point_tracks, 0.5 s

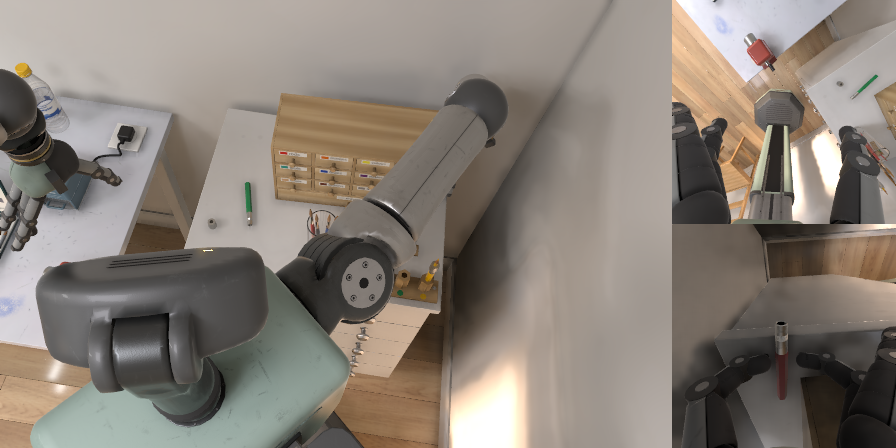R 268 -165 1376, -18 46 87, -12 86 -49, 25, tips 0 -23 129, 23 102 129, 0 20 131, -23 103 129. L -432 -34 873, -5 47 88, 75 -56 35, 126, tips 0 76 145, 23 -101 130, 0 -74 147, -23 -101 130. Base. Camera 1125, 5 -47 -88
0: (456.4, 130.8, 1.272)
1: (439.0, 152.4, 1.387)
2: (438.5, 166.5, 1.365)
3: (0.000, -0.023, 0.129)
4: (0.023, 0.102, 0.129)
5: (0.000, 0.020, 0.131)
6: (-0.023, 0.103, 0.129)
10: (39.9, 160.0, 0.768)
11: (111.6, 178.6, 0.899)
12: (29.3, 227.4, 0.848)
13: (0.000, 0.076, 0.145)
14: (0.023, -0.101, 0.130)
15: (0.000, -0.074, 0.147)
16: (-0.023, -0.101, 0.130)
base: (0.000, 0.000, 0.000)

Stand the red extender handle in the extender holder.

0: (455.7, 133.0, 1.278)
1: (438.4, 154.3, 1.393)
2: (437.9, 168.3, 1.371)
3: (0.000, -0.022, 0.129)
4: (0.023, 0.103, 0.130)
5: (0.000, 0.021, 0.131)
10: (39.8, 160.0, 0.768)
11: (111.6, 178.5, 0.899)
12: (29.4, 227.4, 0.848)
14: (0.023, -0.103, 0.129)
16: (-0.023, -0.103, 0.129)
